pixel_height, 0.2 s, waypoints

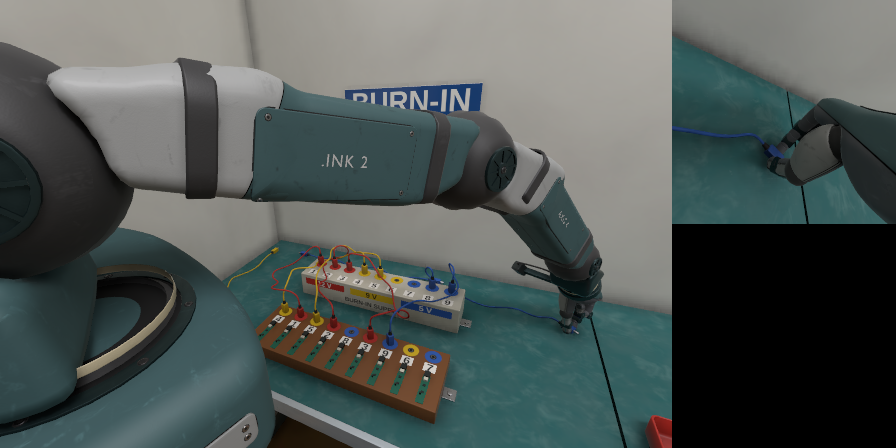R 464 494 550, 0 100 0, 86 0 51, 0, tips 17 36 123, 16 58 124, 7 45 63. Base. Camera 508, -2 39 92, 100 6 0

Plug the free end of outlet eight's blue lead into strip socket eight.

R570325013492485494499t499509497i501491497m500500500 B500500500
